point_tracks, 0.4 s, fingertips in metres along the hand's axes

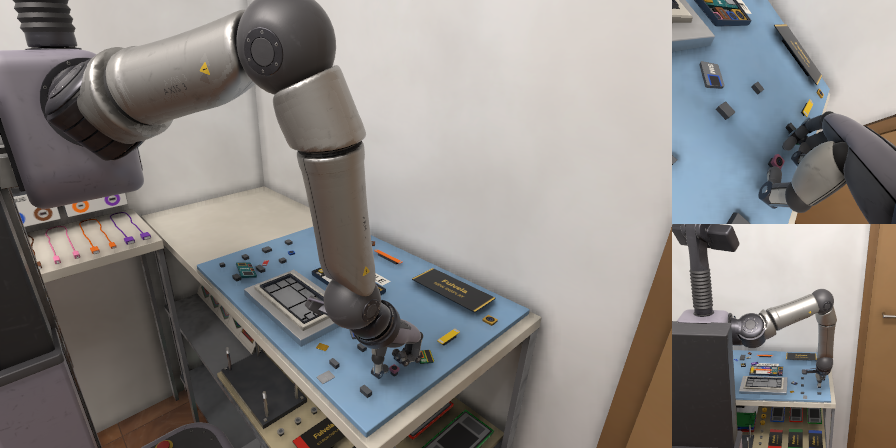R 90 225 635, 1 92 40, 77 -26 57, 14, tips 14 21 91, 14 58 91, 5 36 63, -8 34 56. Base. Camera 486, -2 -92 -40
0: (395.9, 302.6, 0.587)
1: (384.8, 372.1, 0.626)
2: (399.8, 362.0, 0.645)
3 thumb: (0.014, 0.021, 0.091)
4 index: (0.014, 0.058, 0.091)
5 middle: (0.005, 0.036, 0.063)
6 ring: (-0.008, 0.034, 0.056)
base: (0.000, 0.000, 0.000)

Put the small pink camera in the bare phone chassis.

0: (395.6, 303.9, 0.588)
1: (385.7, 372.7, 0.627)
2: (398.8, 363.8, 0.644)
3 thumb: (0.015, 0.026, 0.091)
4 index: (0.015, 0.053, 0.091)
5 middle: (0.006, 0.036, 0.062)
6 ring: (-0.008, 0.034, 0.055)
